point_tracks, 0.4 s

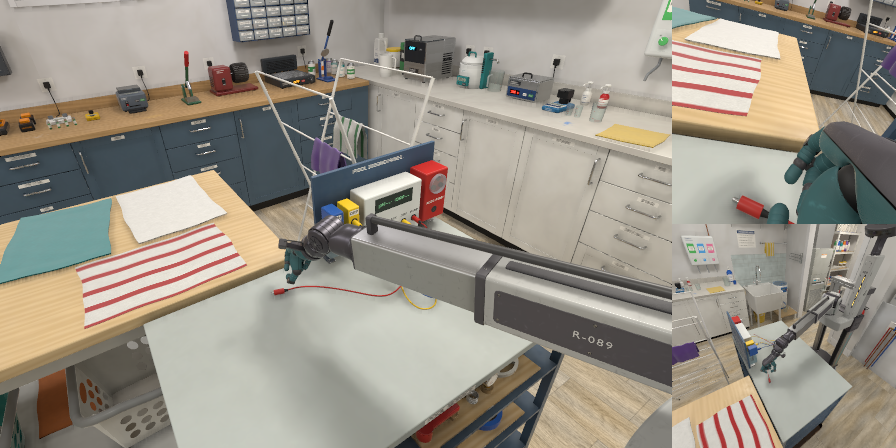R -128 138 1025, -34 85 39, -24 -48 84, 7, tips 18 29 104, 18 66 105, 6 36 87, -8 31 78, -18 32 70. Base. Camera 708, -4 -85 -53
0: (300.4, 236.9, 0.978)
1: (287.1, 278.1, 1.014)
2: (285.7, 272.1, 1.036)
3: (0.018, 0.029, 0.104)
4: (0.018, 0.066, 0.105)
5: (0.006, 0.036, 0.087)
6: (-0.008, 0.031, 0.078)
7: (-0.018, 0.032, 0.070)
base: (0.000, 0.000, 0.000)

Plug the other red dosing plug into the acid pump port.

0: (300.5, 246.2, 0.997)
1: (287.1, 286.2, 1.033)
2: (285.6, 280.0, 1.055)
5: (0.006, 0.036, 0.086)
6: (-0.008, 0.031, 0.077)
